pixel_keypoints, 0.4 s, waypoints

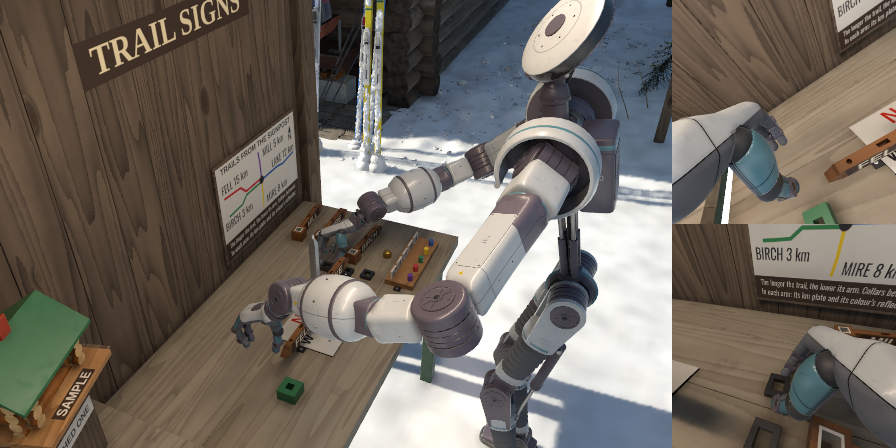R -29 133 2189, -18 98 11, -90 -21 38, 20, tips 22 28 153, 23 82 155, 8 54 86. L -200 320 1679, 2 83 56, 90 22 -37, 62, tips 22 -16 153, 29 -98 154, 6 -99 155. Base. Camera 1347, -3 -83 -56

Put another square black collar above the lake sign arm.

R497494485494546487487543484t501509499i501491498m500500494 L422625500440682499412667501t500500500i500500500m500500500 B500500500
